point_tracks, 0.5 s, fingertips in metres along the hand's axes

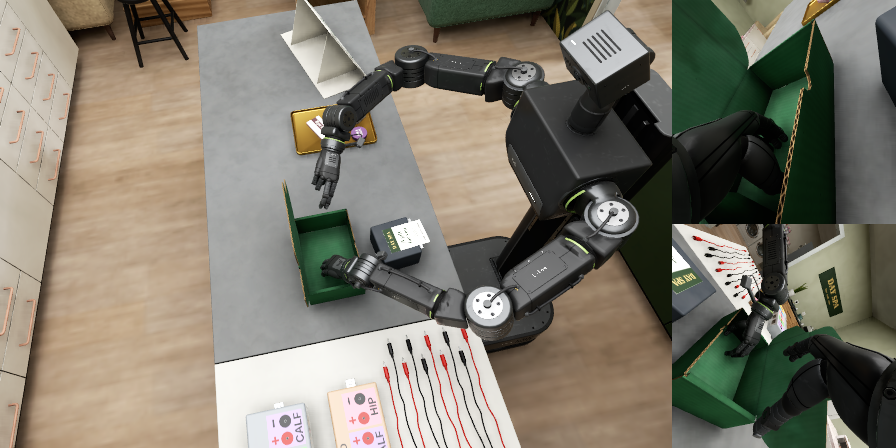R -34 -83 1176, -34 71 62, 5 67 -74, 81, tips 13 -11 103, 20 90 104, 5 90 105, -8 33 55, -18 32 50. L 14 142 1238, 4 50 87, 77 53 -34, 46, tips 13 -11 104, 17 -71 105, 3 -69 105, -11 -70 102, -23 -72 92. Base. Camera 1156, -4 -50 -86
0: (337.7, 156.7, 1.102)
1: (322.0, 181.1, 1.214)
2: (323.1, 204.3, 1.139)
3 thumb: (0.013, -0.011, 0.103)
4 index: (0.020, 0.090, 0.104)
5 middle: (0.005, 0.090, 0.105)
6 ring: (-0.008, 0.033, 0.055)
7 little: (-0.018, 0.032, 0.050)
10: (338.4, 254.5, 1.134)
11: (349.0, 279.5, 1.227)
12: (330.9, 266.2, 1.249)
13 thumb: (0.013, -0.011, 0.104)
14 index: (0.017, -0.071, 0.105)
15 middle: (0.003, -0.069, 0.105)
16 ring: (-0.011, -0.070, 0.102)
17 little: (-0.023, -0.072, 0.092)
base: (0.000, 0.000, 0.000)

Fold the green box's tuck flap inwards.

0: (336.7, 155.4, 1.097)
1: (321.1, 179.9, 1.209)
2: (322.1, 203.1, 1.135)
5 middle: (0.006, 0.089, 0.105)
6 ring: (-0.008, 0.034, 0.055)
10: (338.8, 257.0, 1.143)
11: (349.5, 281.8, 1.235)
12: (331.7, 268.8, 1.258)
13 thumb: (0.013, -0.011, 0.105)
14 index: (0.017, -0.069, 0.106)
15 middle: (0.003, -0.068, 0.105)
